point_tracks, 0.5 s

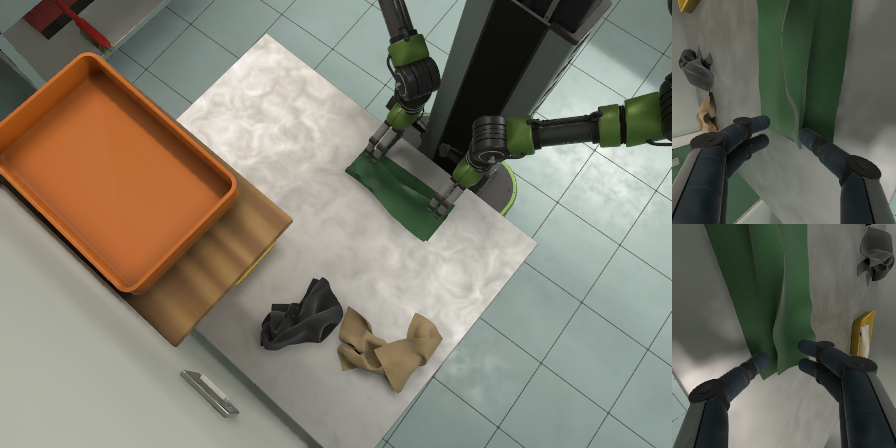R 100 -168 1386, -46 67 58, -53 32 -79, 31, tips 0 -25 146, 12 23 147, -12 23 147. L 239 -39 1347, -47 67 58, 53 -32 79, 31, tips 0 25 145, 12 -23 147, -12 -23 146. Base. Camera 2141, 0 -28 -96
0: (404.8, 111.4, 1.316)
1: (382.8, 149.1, 1.406)
2: (372.7, 153.9, 1.366)
3: (0.000, -0.025, 0.146)
4: (0.012, 0.023, 0.147)
5: (-0.012, 0.023, 0.147)
10: (471.4, 167.7, 1.277)
11: (444.1, 202.5, 1.367)
12: (435.4, 209.1, 1.327)
13: (0.000, 0.025, 0.145)
14: (0.012, -0.023, 0.147)
15: (-0.012, -0.023, 0.146)
base: (0.000, 0.000, 0.000)

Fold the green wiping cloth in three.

0: (409.2, 104.9, 1.305)
1: (387.9, 142.7, 1.397)
2: (376.8, 147.3, 1.359)
4: (0.012, 0.024, 0.147)
5: (-0.012, 0.022, 0.147)
10: (476.0, 161.4, 1.266)
11: (449.0, 196.0, 1.358)
12: (440.8, 203.6, 1.319)
